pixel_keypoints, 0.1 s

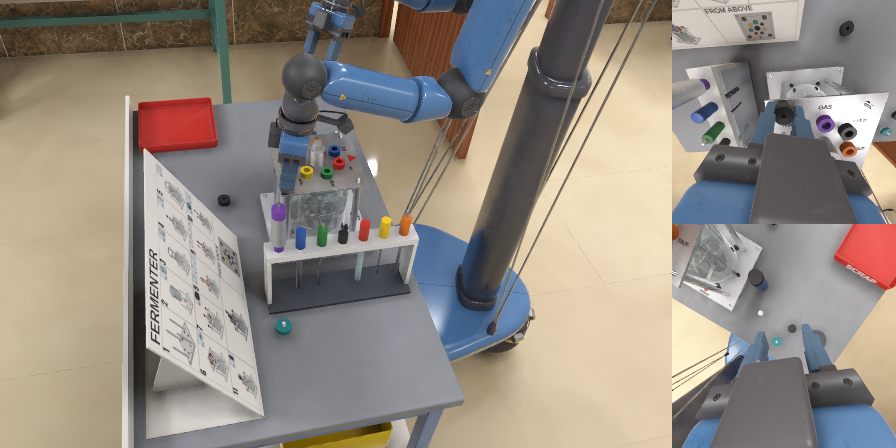R -43 -375 1378, -31 86 40, -80 -47 37, 50. L -91 -88 1135, -18 69 71, 2 -71 70, 26. Base. Camera 959, 7 -69 -72

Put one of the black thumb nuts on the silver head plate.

R497180500 L460355499452414504451445495 B500500500
